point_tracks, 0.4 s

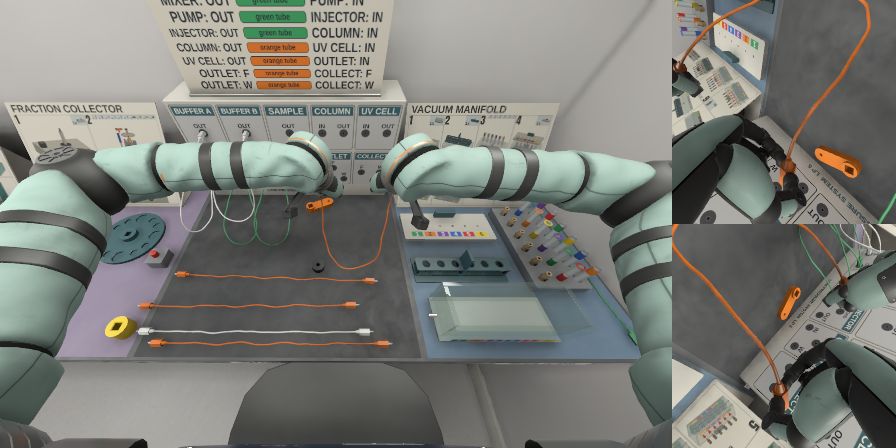R 137 -82 507, 60 -4 80, -79 -13 59, 3, tips 15 28 91, 16 49 92, 5 38 52. L -43 -79 545, -44 -4 90, -89 -9 -44, 3, tips 15 -27 91, 16 -49 92, 6 -38 53. Base. Head 0 46. Camera 1392, 0 -62 -78
0: (370.4, 181.1, 0.411)
1: (400.6, 186.9, 0.500)
2: (390.9, 186.6, 0.514)
3: (0.015, 0.028, 0.091)
4: (0.016, 0.049, 0.092)
5: (0.005, 0.038, 0.052)
10: (340.1, 185.2, 0.437)
11: (313.0, 190.0, 0.540)
12: (321.9, 191.4, 0.550)
13: (0.015, -0.027, 0.091)
14: (0.016, -0.049, 0.092)
15: (0.006, -0.038, 0.053)
base: (0.000, 0.000, 0.000)
head: (0.001, 0.802)

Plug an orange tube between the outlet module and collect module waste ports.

0: (378.9, 183.5, 0.428)
1: (399.3, 184.4, 0.527)
2: (391.0, 185.8, 0.537)
3: (0.017, 0.043, 0.082)
4: (0.018, 0.035, 0.083)
10: (360.8, 189.8, 0.493)
11: (339.3, 189.3, 0.603)
12: (346.0, 191.6, 0.609)
13: (0.017, -0.043, 0.082)
14: (0.018, -0.035, 0.083)
